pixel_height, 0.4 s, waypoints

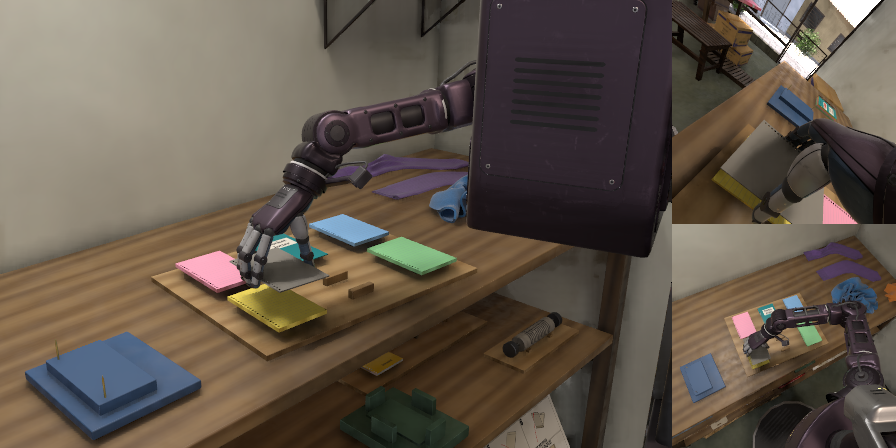R -76 404 900, 1 100 -4, -77 -2 -64, 81, tips 13 -8 104, 18 87 105, 3 86 105, -10 85 102, -23 81 89. Base. Camera 484, 0 35 94, 100 0 0

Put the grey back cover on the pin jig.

R176307079500489498486t500505501i500496501r500499500l500500500 B500500500
